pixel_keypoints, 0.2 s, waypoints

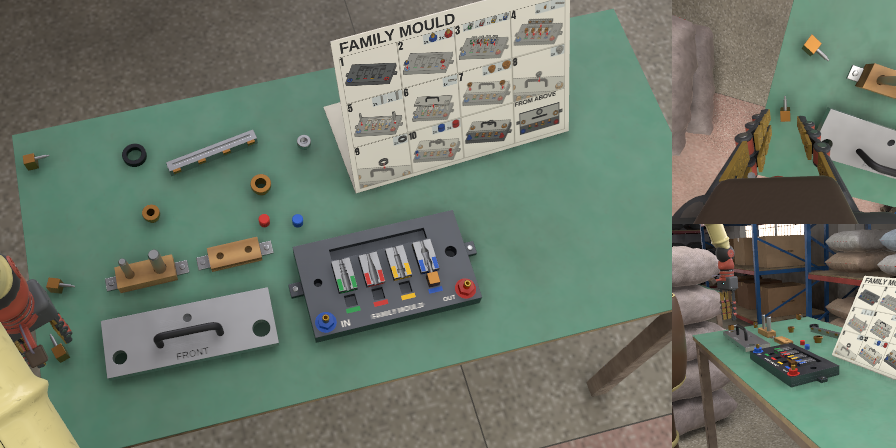R -457 190 1400, -1 41 91, 83 -50 23, 40. Base. Camera 1433, 1 -41 -91

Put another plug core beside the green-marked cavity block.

R194646508200694508234665508 B500500500
